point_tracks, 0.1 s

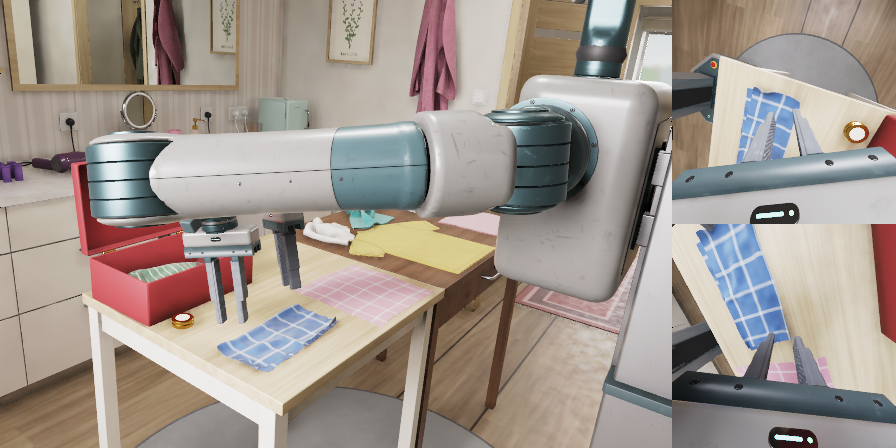R -98 126 1145, 13 98 15, -46 -7 89, 33. L -192 170 971, 9 98 20, -98 5 20, 31. Base. Camera 534, 7 -95 -30
0: (282.3, 226.7, 1.127)
1: (294.9, 282.7, 1.121)
2: (285.6, 278.5, 1.168)
10: (222.6, 252.1, 0.947)
11: (218.5, 314.7, 0.976)
12: (244.2, 314.4, 0.966)
base: (0.000, 0.000, 0.000)

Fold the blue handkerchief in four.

0: (283.8, 226.1, 1.123)
1: (292.6, 283.2, 1.115)
2: (287.5, 277.4, 1.168)
10: (229.9, 253.7, 0.935)
11: (223.8, 316.7, 0.965)
12: (251.3, 314.9, 0.964)
